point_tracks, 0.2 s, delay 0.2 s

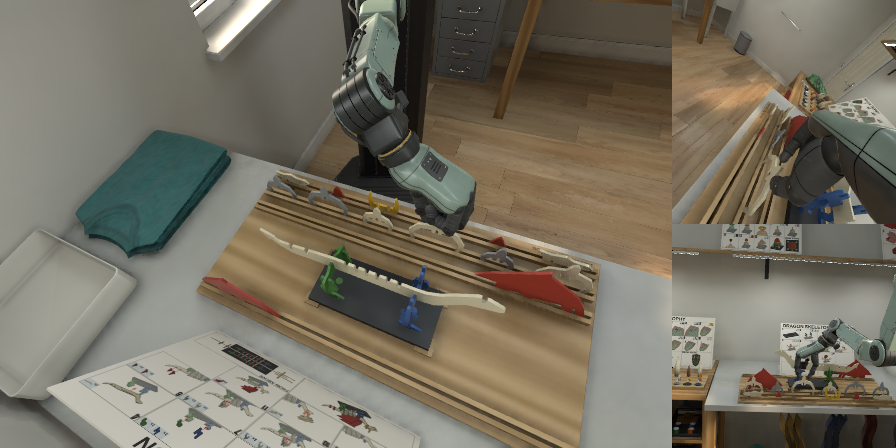R 188 -8 618, 15 60 79, 85 32 -41, 13, tips 19 33 148, 21 78 150, 8 52 89, -13 48 80. Base. Camera 656, -14 -53 -84
0: (445.6, 170.7, 0.524)
1: (430.0, 215.5, 0.625)
2: (447.7, 221.3, 0.612)
3: (0.019, 0.033, 0.148)
4: (0.021, 0.078, 0.150)
5: (0.008, 0.052, 0.089)
6: (-0.013, 0.048, 0.080)
base: (0.000, 0.000, 0.000)

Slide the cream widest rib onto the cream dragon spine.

0: (445.1, 173.3, 0.530)
1: (431.6, 218.1, 0.629)
2: (445.0, 222.5, 0.619)
3: (0.020, 0.039, 0.148)
4: (0.021, 0.072, 0.150)
6: (-0.013, 0.049, 0.079)
